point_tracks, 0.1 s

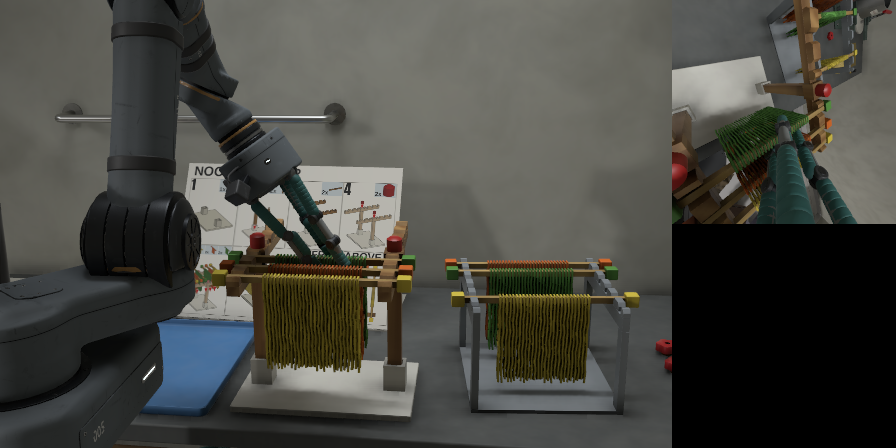R -5 55 1190, 58 80 13, 77 -59 23, 24. Base. Camera 581, -2 -97 -26
0: (280.3, 192.7, 1.174)
1: (318.7, 272.2, 1.185)
2: (343.4, 252.9, 1.195)
base: (0.000, 0.000, 0.000)

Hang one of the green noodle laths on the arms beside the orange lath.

0: (280.4, 193.4, 1.175)
1: (314.5, 276.2, 1.183)
2: (347.6, 250.4, 1.197)
